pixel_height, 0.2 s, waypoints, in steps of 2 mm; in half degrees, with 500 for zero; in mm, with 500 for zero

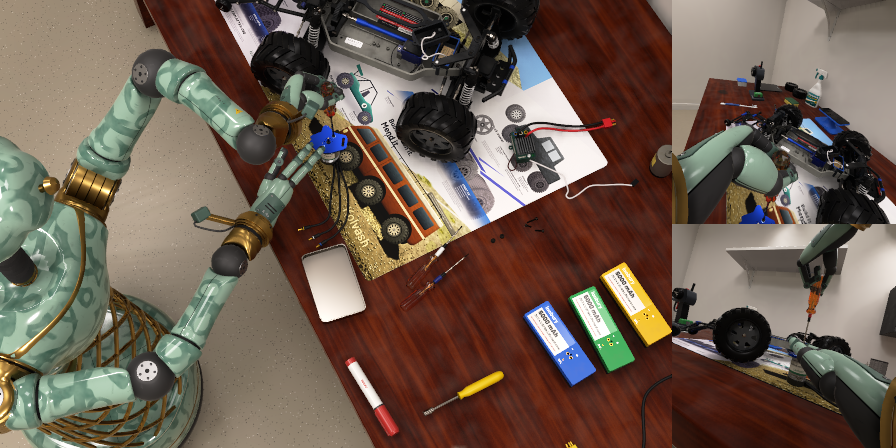R -127 1668 732, 2 69 73, 76 -48 44, 25, tips 46 87 63, 22 120 81, 4 129 86. L -25 1482 785, 80 55 23, 37 -15 -92, 0, tips 13 -35 103, 15 -42 103, 6 -39 51. Camera 2443, -2 93 36, 100 2 0

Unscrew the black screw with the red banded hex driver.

R277174387500500501498t500500500i500500499m499497503 L337095480500535500500t502476488i503518491m500501501
